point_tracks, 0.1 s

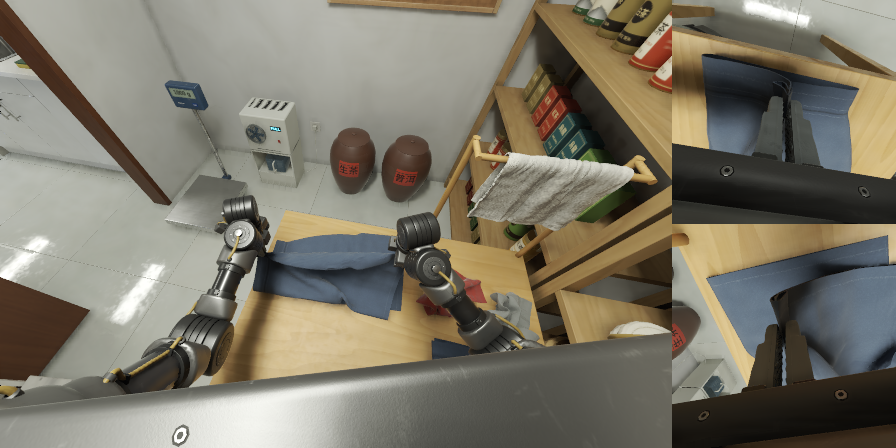R 188 93 727, 5 37 93, -22 91 -36, 6. L -240 88 796, 0 59 81, 23 -79 57, 5. Base. Head -6 54. Camera 1601, 0 -58 -81
0: (407.6, 242.2, 0.616)
1: (399.2, 250.4, 0.731)
2: (398.1, 258.7, 0.722)
10: (250.3, 229.3, 0.699)
11: (262.2, 247.0, 0.803)
12: (259.1, 253.6, 0.789)
base: (0.000, 0.000, 0.000)
head: (-0.098, 0.949)

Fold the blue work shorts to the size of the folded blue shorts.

0: (408.8, 234.1, 0.645)
1: (400.5, 244.7, 0.760)
2: (399.4, 252.2, 0.750)
10: (254.0, 227.8, 0.712)
11: (265.2, 245.5, 0.816)
12: (262.3, 251.7, 0.802)
